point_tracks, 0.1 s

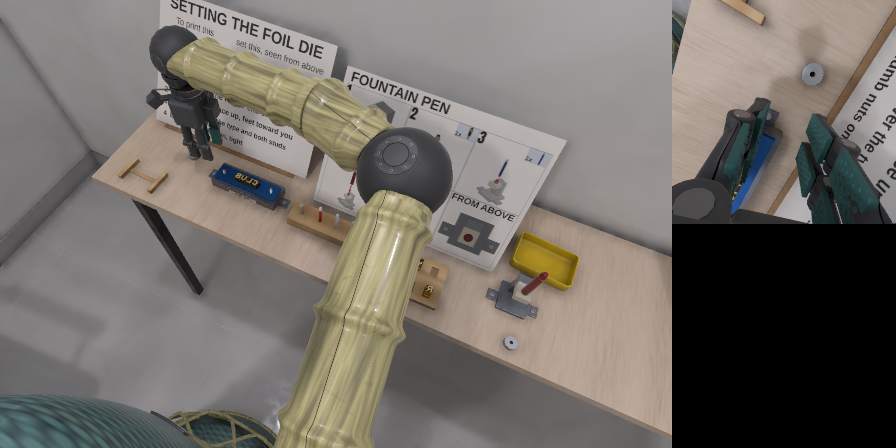R -288 -177 921, -5 52 85, 26 -82 51, 38. Base. Camera 801, 5 -51 -86
0: (191.2, 100.9, 0.819)
1: (198.8, 152.3, 0.907)
2: (209.7, 133.5, 0.936)
base: (0.000, 0.000, 0.000)

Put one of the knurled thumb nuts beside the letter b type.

0: (177.0, 95.9, 0.833)
1: (187.1, 146.8, 0.922)
2: (196.7, 127.9, 0.951)
